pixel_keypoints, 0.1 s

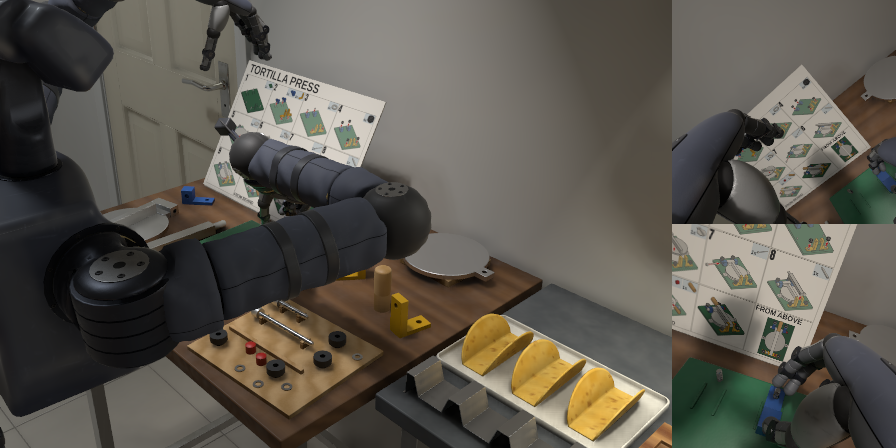R -108 -15 1336, -26 68 69, 75 -31 58, 29, tips 15 25 124, 23 69 125, 6 69 126, -10 41 63, -22 39 57. L -169 -281 1255, 0 89 46, -79 28 -55, 96, tips 15 12 123, 21 -106 124, 4 -106 125, -13 -107 122, -28 -104 102. Base. Camera 699, 0 -89 -46

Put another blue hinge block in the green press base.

R454414500430492501450481499t500500500i500500500m500499500r500500502l500500502 L396146500
